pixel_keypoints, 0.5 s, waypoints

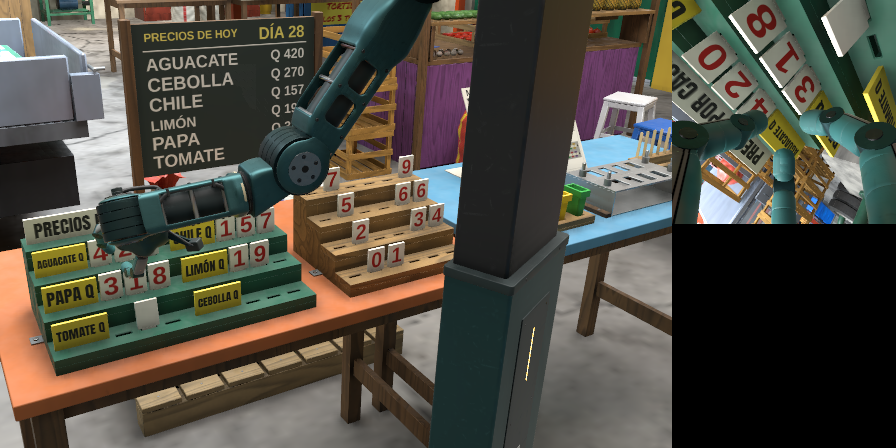R -366 50 1211, -47 41 79, -57 54 -62, 30, tips 0 -24 153, 20 12 153, -20 12 153. Base. Camera 709, 2 -92 -39

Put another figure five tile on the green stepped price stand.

R307519522307575511275579512i500500500m500500500 B500500500
